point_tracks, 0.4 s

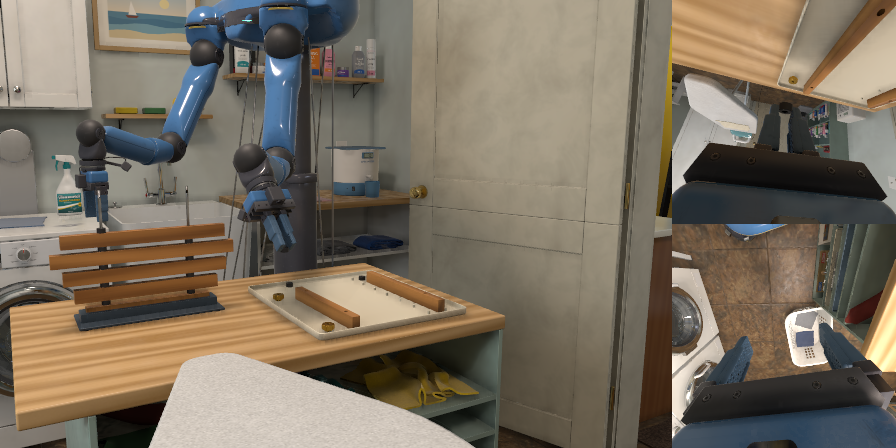R -663 -25 1689, 0 99 16, 62 12 -78, 94. L -107 40 1272, 38 82 -43, 82 -9 56, 16. Base. Camera 1245, 0 -99 -16
0: (92.5, 170.6, 1.670)
1: (89.2, 211.8, 1.733)
2: (102.1, 216.4, 1.645)
10: (264.7, 195.8, 1.323)
11: (291.2, 241.1, 1.282)
12: (276.3, 242.9, 1.262)
base: (0.000, 0.000, 0.000)

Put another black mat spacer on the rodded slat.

0: (92.5, 170.6, 1.670)
1: (89.2, 211.8, 1.734)
2: (102.1, 216.4, 1.645)
10: (232.8, 168.2, 1.340)
11: (253.2, 212.3, 1.291)
12: (244.5, 213.0, 1.281)
